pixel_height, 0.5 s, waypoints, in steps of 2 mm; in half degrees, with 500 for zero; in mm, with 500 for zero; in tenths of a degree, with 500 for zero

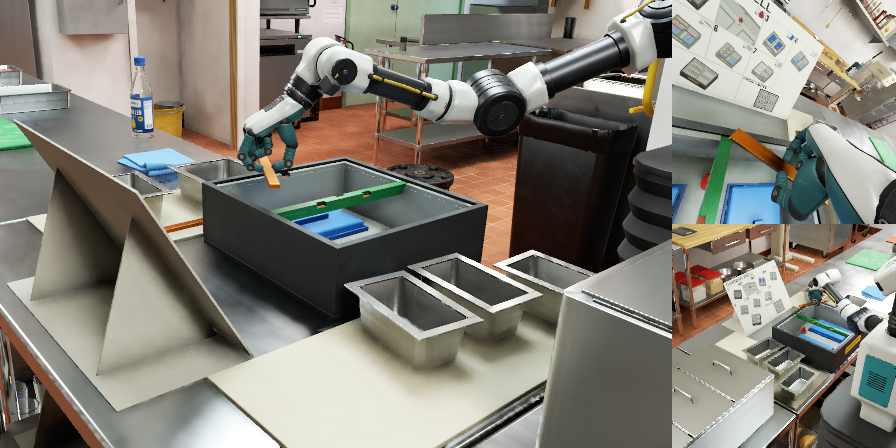R -107 340 1146, 0 100 0, -97 0 -26, 6, tips 18 32 107, 18 60 108, 6 45 63, -10 42 56, -22 42 51. Base. Camera 1395, 2 35 94, 100 -4 0

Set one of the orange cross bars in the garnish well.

R266172528500501499494t500507496i501492496m500499501r500500500l500500500 B500501501
